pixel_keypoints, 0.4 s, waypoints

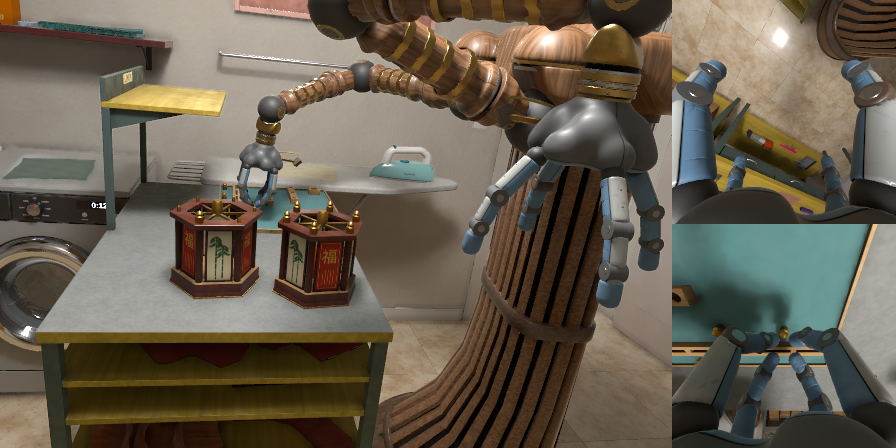R -256 -76 1570, -24 92 30, -54 13 -83, 27, tips 0 -23 178, 23 0 179, 0 24 178, -23 0 179. L 274 31 615, -11 94 33, -2 -33 94, 195, tips 0 110 179, 110 0 179, 0 -110 179, -110 0 179. Base. Camera 544, 10 -94 -33

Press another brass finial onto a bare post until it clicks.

R424410501423463503411466498t500500500i500500500m500499500r500500499 L749392500 B500500500
